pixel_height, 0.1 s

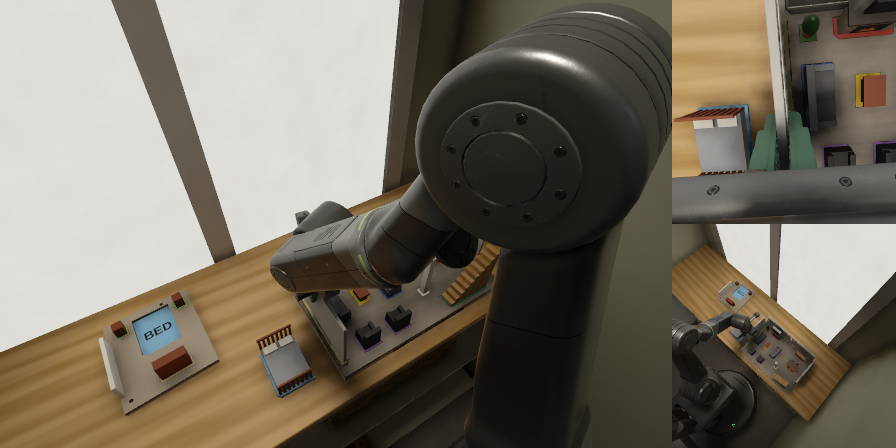R -48 600 416, -13 97 20, 86 1 51, 8. Base. Camera 731, -1 70 71, 100 2 0

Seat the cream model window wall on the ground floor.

R316294128500500500492 B500500500
